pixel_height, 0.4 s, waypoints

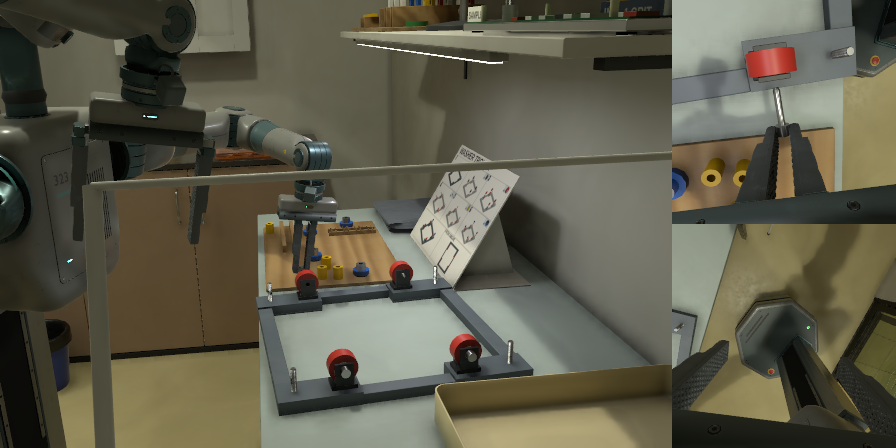R -256 239 779, -20 98 3, -91 -18 -36, 128. L -96 530 1408, -14 99 -3, -97 -14 -20, 14. Base. Camera 594, -1 29 96, 100 3 0

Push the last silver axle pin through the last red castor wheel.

R137230356 L301268064500501500486 B500500500
